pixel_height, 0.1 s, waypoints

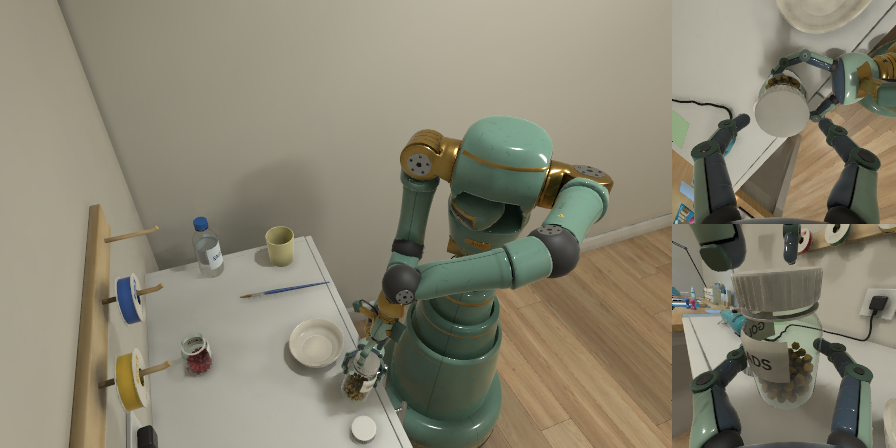R 52 776 444, -34 -17 -92, -91 -18 37, 47, tips 0 -30 96, 0 28 96. L 69 715 452, -26 95 -17, 59 29 75, 55, tips 0 33 96, 0 -32 97. Camera 842, 0 66 75, 100 -1 0

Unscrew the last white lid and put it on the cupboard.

R359375068500501500485t500537484i500453470 L368359114500499500493t500496500i500506500
